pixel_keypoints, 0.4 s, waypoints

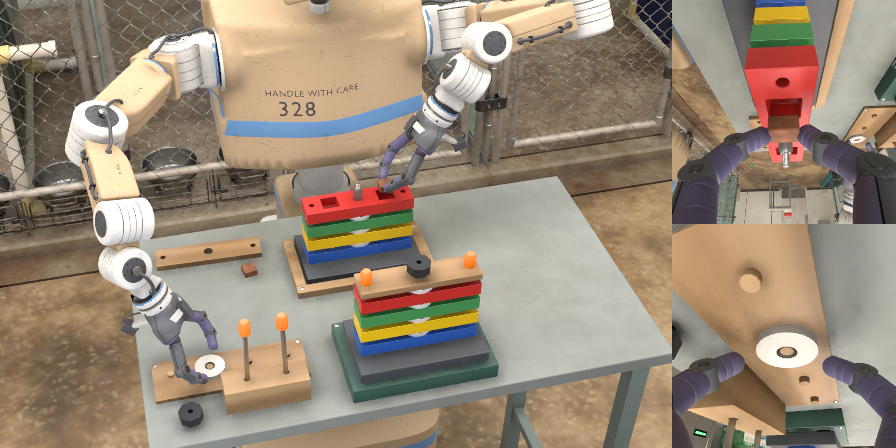R -214 232 1729, 49 71 51, 12 -63 76, 60, tips 0 -38 138, 0 38 138. L 93 -80 1868, -55 72 43, 23 62 -75, 20, tips 0 19 145, 0 -18 146. Base. Camera 2168, -1 -77 -64

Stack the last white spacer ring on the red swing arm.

R333633500368728502379679499t500500500i500500500 L589358500552440503549427497t500493498i500510497 B500500500
